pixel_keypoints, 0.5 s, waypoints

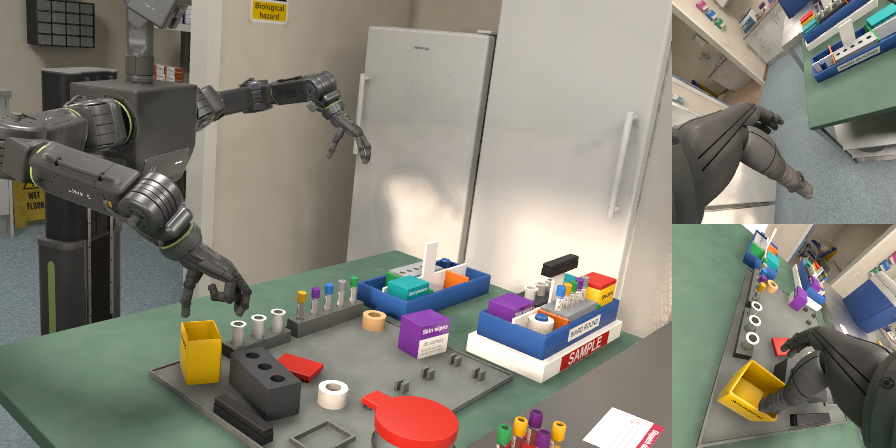R -193 133 1092, -9 95 28, 94 -2 34, 69, tips 13 -2 105, 20 80 106, 5 80 106, -8 33 55, -18 33 50. L 30 -177 1861, -9 96 27, -95 -16 27, 81, tips 13 10 103, 18 -89 104, 3 -90 105, -11 -90 102, -24 -88 86. Base. Camera 552, 9 -96 -27

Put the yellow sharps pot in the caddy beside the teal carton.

R383515504352626504406621502t500500500i500500500m500500500r500500500l501500500 L515333503494397502529404502 B489484501
